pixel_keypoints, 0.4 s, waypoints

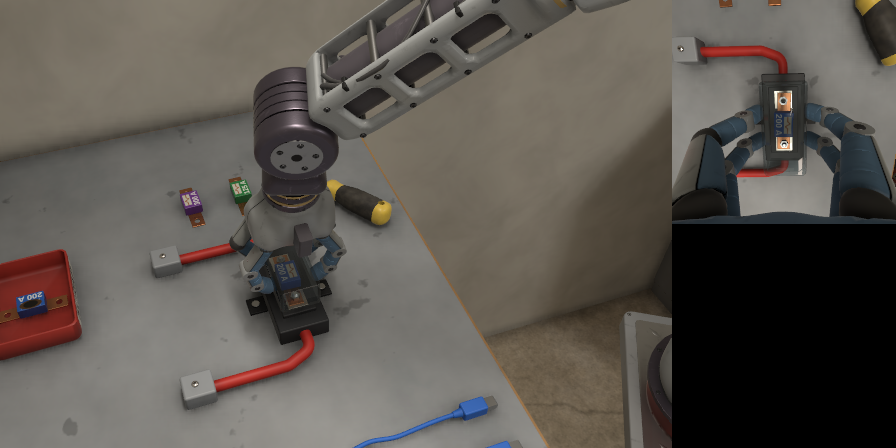R -57 47 884, -8 55 83, 94 -23 24, 41, tips 18 -28 146, 18 29 146, -18 29 146, -18 -28 146. Base. Camera 715, 0 -71 -70

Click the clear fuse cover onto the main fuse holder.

R454481507432572508469558504t500533486i500454476m500454477r500545477 B500500500
